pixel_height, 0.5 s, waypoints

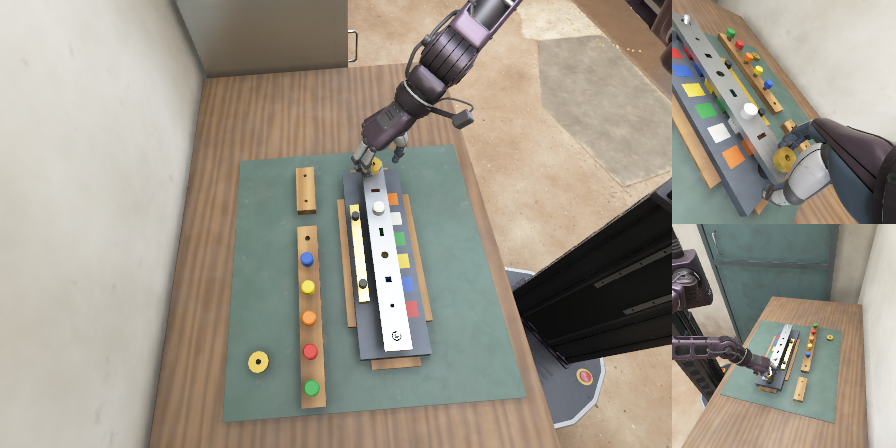R 66 516 391, 0 100 0, -92 0 -39, 49, tips 13 10 105, 20 69 105, 7 75 106, -9 34 55, -18 33 49. Base. Camera 599, -3 89 46, 100 3 0

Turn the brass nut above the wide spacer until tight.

R379150084500501500496t500500500i499498500m499494499r500500500l500500500 B500500500
